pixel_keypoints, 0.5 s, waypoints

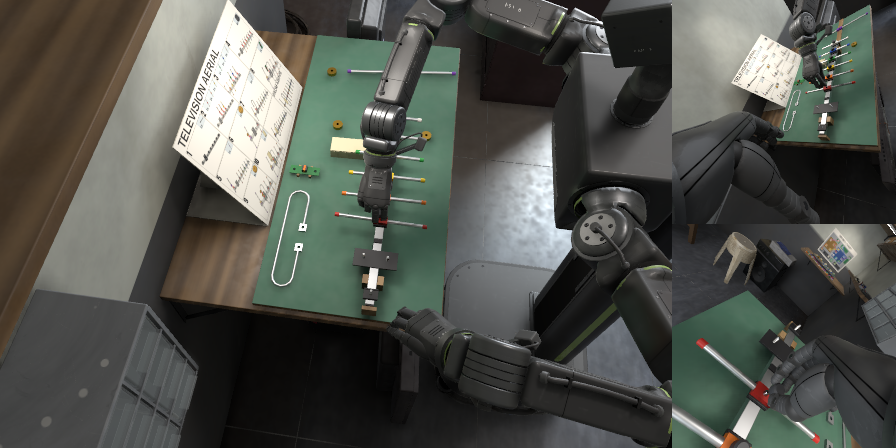R 93 -25 1205, 2 50 87, -16 86 -49, 8, tips 13 28 104, 20 49 105, 5 49 105, -9 35 47, -18 35 43. L 137 178 840, 3 50 87, 58 70 -42, 81, tips 13 10 103, 18 -89 104, 3 -90 105, -11 -90 102, -24 -88 86. Base. Camera 1122, -2 -50 -87

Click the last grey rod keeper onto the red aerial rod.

R547437505544478503543490506t501512496i498493497m500493497r501499501l500500500 L602635500614720500570639500 B500500500
